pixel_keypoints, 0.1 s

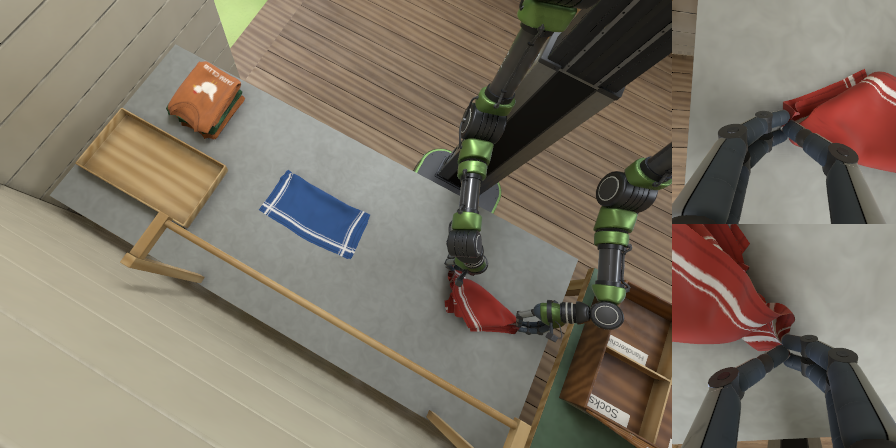R 395 141 1132, -5 24 97, -87 -48 7, 0, tips 0 -4 140, 12 6 144, -12 6 144. L 597 326 1102, -32 52 79, -85 -53 0, 0, tips 0 7 144, 12 -3 145, -12 -2 146. Base. Camera 1157, 5 -24 -97

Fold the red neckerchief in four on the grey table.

R634553493621562494615558494t500513493i500489494m500488495 Lt500477487i500517491m500519489 B500500500
